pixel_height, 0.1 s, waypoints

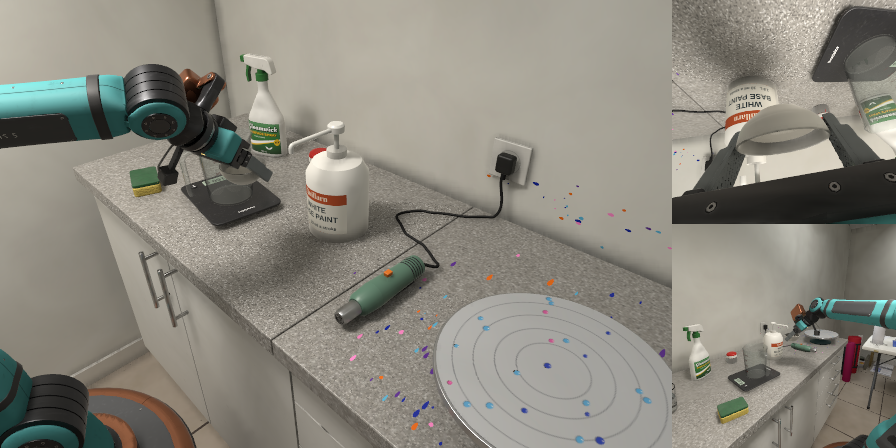R -172 390 797, 41 74 54, -81 1 59, 83. Camera 575, -1 54 84, 100 2 0

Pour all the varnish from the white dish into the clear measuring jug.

R229136204501460501490
